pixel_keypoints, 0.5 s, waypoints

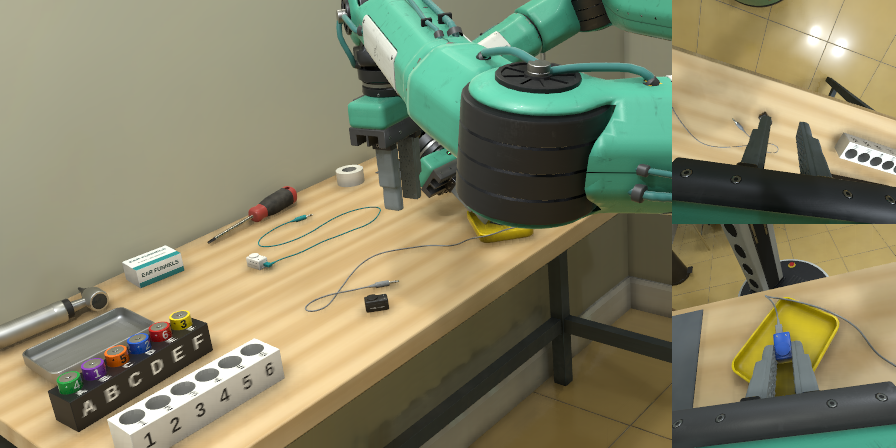R 234 -19 1345, 61 72 -31, -72 35 -60, 17. L 76 -35 1018, 12 92 37, -59 37 -72, 28. Camera 531, -14 -92 -37

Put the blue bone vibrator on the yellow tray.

R601399501657479497648485504 L554301500554464500576443500
